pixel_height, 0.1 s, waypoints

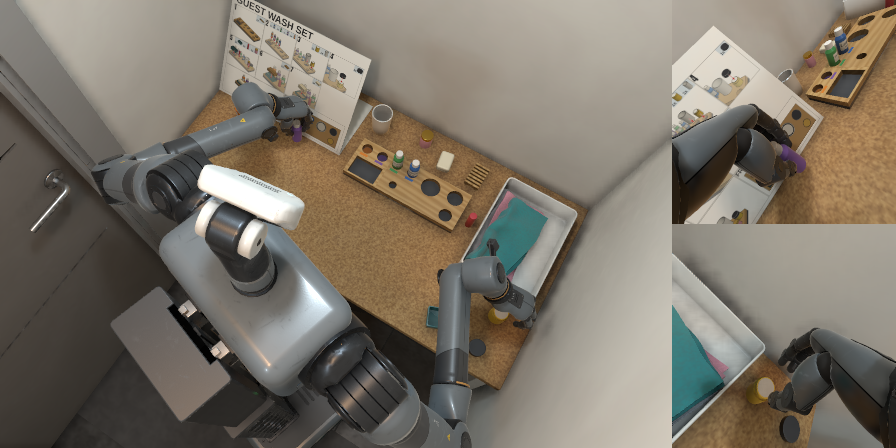R 411 1302 291, -1 100 0, 93 0 -37, 42, tips 17 18 124, 26 76 125, 6 76 124, -15 76 121. L -104 1311 782, 0 100 -1, -84 0 -54, 20, tips 16 -28 123, 25 -63 125, 6 -66 124, -14 -58 121. Base. Camera 1408, 0 93 36, 100 0 0

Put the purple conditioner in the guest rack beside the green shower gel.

R507306106500499500501t500500500i500500500m500500500r500500500 L313135101500484500486t502484496i499510497m500504500r500500500
